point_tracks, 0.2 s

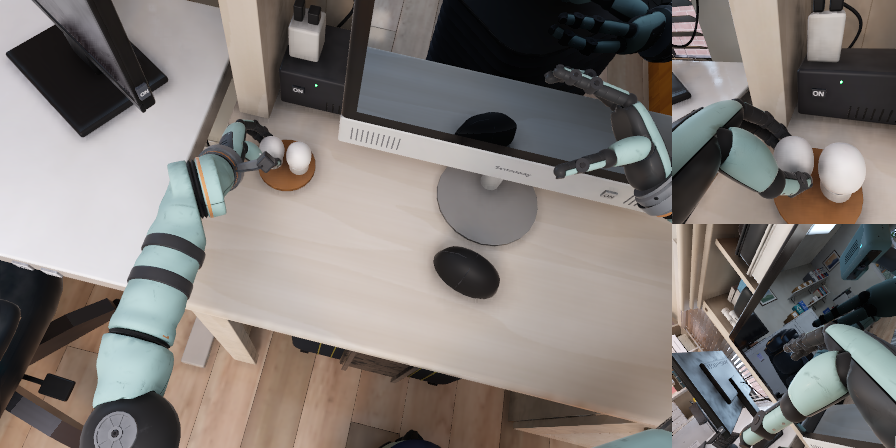R 222 -100 491, -99 -6 -9, 5 -99 17, 81, tips 13 -10 103, 18 89 104, 3 90 105. L -106 -120 800, 55 7 83, 39 86 -33, 34, tips 13 -15 105, 18 -61 105, 3 -62 105. Camera 743, 6 -39 -92
0: (675.8, 130.6, 0.503)
1: (563.3, 170.7, 0.483)
2: (560.3, 72.8, 0.500)
3: (0.013, -0.010, 0.103)
4: (0.018, 0.089, 0.104)
5: (0.003, 0.090, 0.105)
10: (212.1, 130.7, 0.700)
11: (274.6, 161.6, 0.791)
12: (262.9, 134.5, 0.809)
13: (0.013, -0.015, 0.105)
14: (0.018, -0.061, 0.105)
15: (0.003, -0.062, 0.105)

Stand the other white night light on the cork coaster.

0: (675.5, 130.4, 0.503)
1: (563.0, 170.6, 0.483)
2: (560.0, 72.6, 0.500)
10: (212.3, 131.0, 0.700)
11: (273.1, 157.8, 0.793)
12: (264.3, 138.2, 0.806)
13: (0.013, -0.022, 0.104)
14: (0.018, -0.057, 0.104)
15: (0.003, -0.060, 0.105)
